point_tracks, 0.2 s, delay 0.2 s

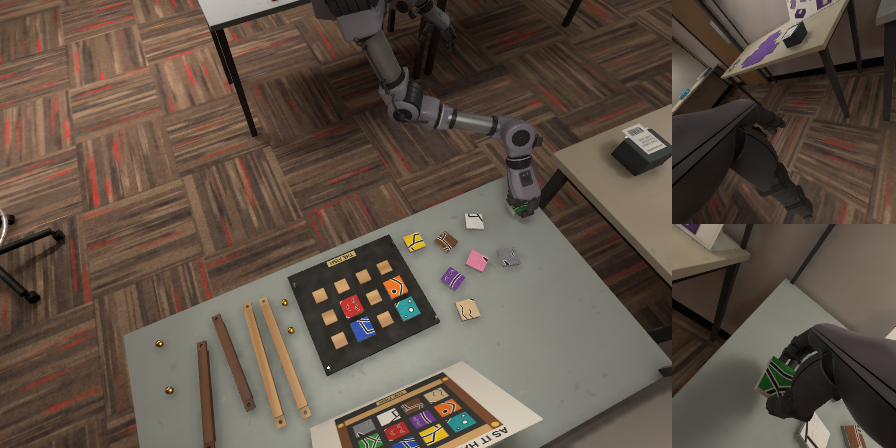R 545 -62 1111, 5 49 87, 35 80 -48, 47, tips 15 16 124, 23 78 125, 5 78 125, -12 41 57, -27 38 53. L 375 -679 1409, 5 49 87, -97 -19 16, 96, tips 15 12 123, 26 -105 124, 5 -106 125, -16 -106 122, -40 -102 103. Base. Camera 1031, -5 -49 -87
0: (533.5, 178.3, 1.006)
1: (510.4, 193.7, 1.127)
2: (523.5, 211.0, 1.095)
3: (0.015, 0.016, 0.124)
4: (0.023, 0.078, 0.125)
5: (0.005, 0.078, 0.125)
6: (-0.012, 0.041, 0.057)
7: (-0.027, 0.038, 0.053)
10: (439.8, 13.4, 1.305)
11: (418.3, 42.7, 1.419)
12: (449.1, 46.2, 1.400)
13: (0.015, 0.012, 0.123)
14: (0.026, -0.105, 0.124)
15: (0.005, -0.106, 0.125)
16: (-0.016, -0.106, 0.122)
17: (-0.040, -0.102, 0.103)
base: (0.000, 0.000, 0.000)

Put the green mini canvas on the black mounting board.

0: (495.0, 200.5, 0.977)
1: (479.2, 215.2, 1.095)
2: (483.6, 230.7, 1.069)
3: (0.016, 0.033, 0.121)
4: (0.022, 0.069, 0.124)
5: (0.005, 0.069, 0.123)
6: (-0.012, 0.042, 0.056)
7: (-0.027, 0.040, 0.051)
